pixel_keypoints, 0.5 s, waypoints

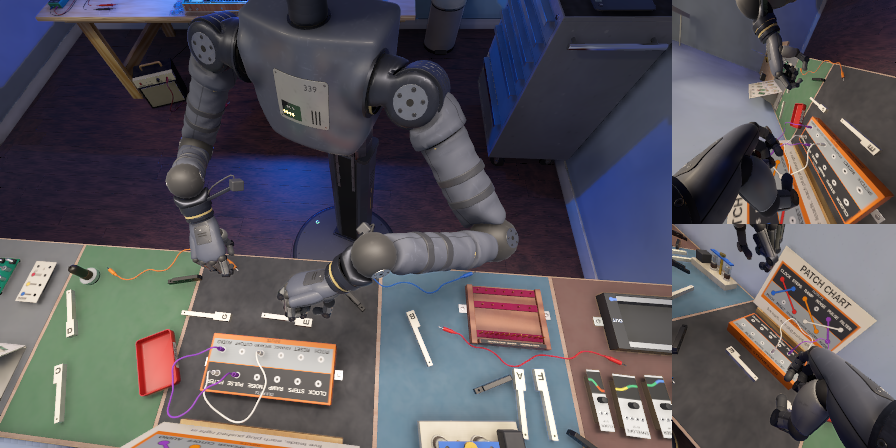R -252 91 803, 16 49 86, 15 84 -51, 10, tips 18 29 106, 17 66 108, 7 43 74, -10 40 66, -21 39 60. L -62 179 659, -12 81 58, 98 19 -7, 15, tips 17 -25 106, 17 -68 108, 6 -43 74, -10 -40 66, -21 -39 59. Base. Camera 944, -6 -46 -88

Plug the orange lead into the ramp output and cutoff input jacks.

R369515622395536605388555608t500500500i501500500m500500500r500500500l500500500 L472567500478634500459628500t500500501i500500500m500500500r500500500l500500500 B500500500
